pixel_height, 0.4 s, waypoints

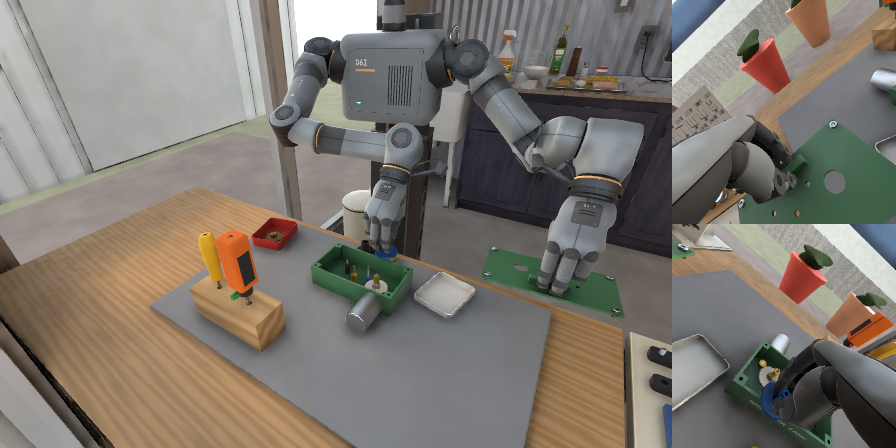R 93 444 628, 1 100 1, -56 1 -83, 6, tips 17 36 123, 25 59 125, 6 57 125, -13 41 58. L 331 385 429, 0 100 0, 56 0 83, 6, tips 18 -37 124, 25 -60 124, 6 -58 124, -13 -38 60. Camera 548, -2 53 85, 100 4 0

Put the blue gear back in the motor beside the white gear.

R368253096500500500494t501514495i499492497m500493497r500501498 L550277164500500500494t504470487i499514494m500514493r500500500
